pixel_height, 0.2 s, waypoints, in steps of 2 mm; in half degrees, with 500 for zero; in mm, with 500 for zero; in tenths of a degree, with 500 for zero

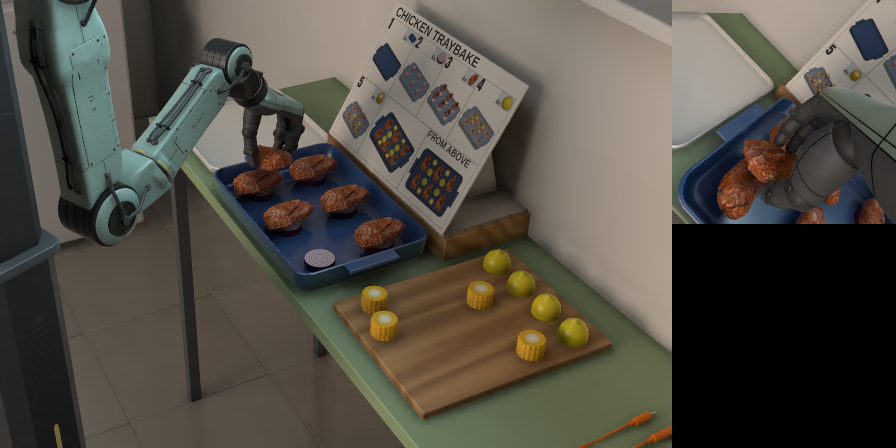R -103 949 1635, -4 100 0, 72 3 70, 49, tips 20 17 149, 31 84 150, 8 86 150, -14 52 67. Base. Camera 1900, 1 56 83, 100 -2 0

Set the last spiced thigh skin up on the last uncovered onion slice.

R277161475500535495485t500514499i500495499m500492498r500500500 B500500500
